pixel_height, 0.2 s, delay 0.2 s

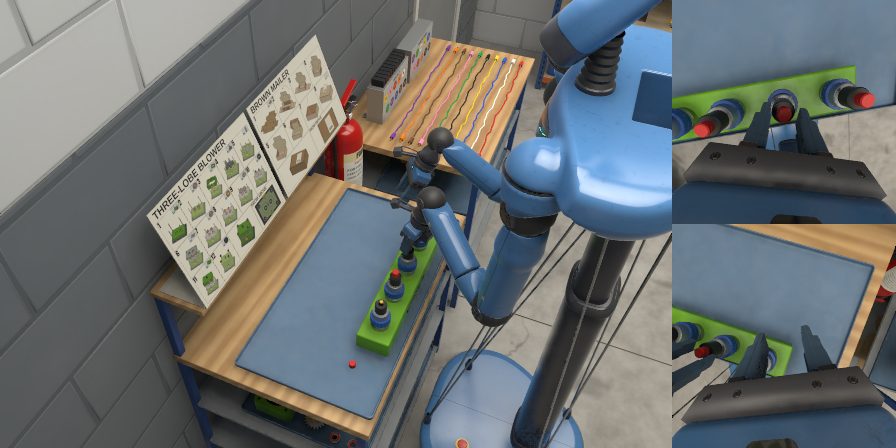R 184 1329 1428, -43 90 -2, -5 0 100, 47. L 195 1377 1260, -18 97 17, 70 0 71, 37. Base. Camera 1557, -1 71 70, 100 2 0

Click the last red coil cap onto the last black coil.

R402193228 L408241197500499500500 B500500500
